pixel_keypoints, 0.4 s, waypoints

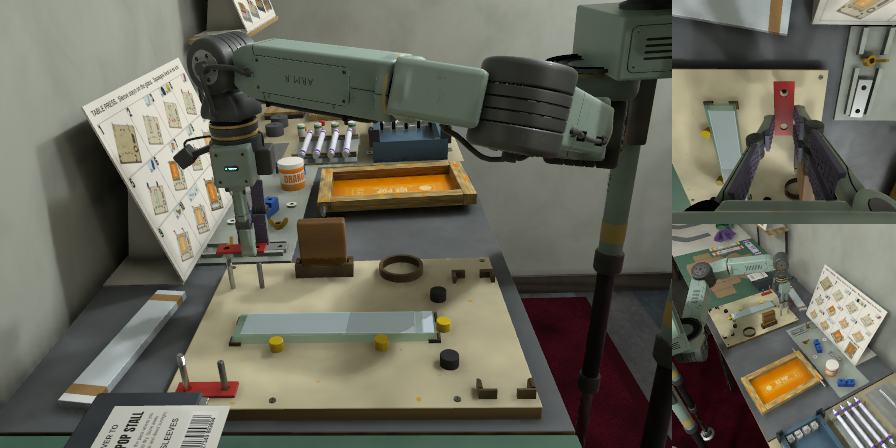R -122 21 819, 7 90 42, 7 -43 90, 23. Base. Camera 454, -7 -90 -42

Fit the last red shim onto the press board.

R403407505412533509417517500 B500500500
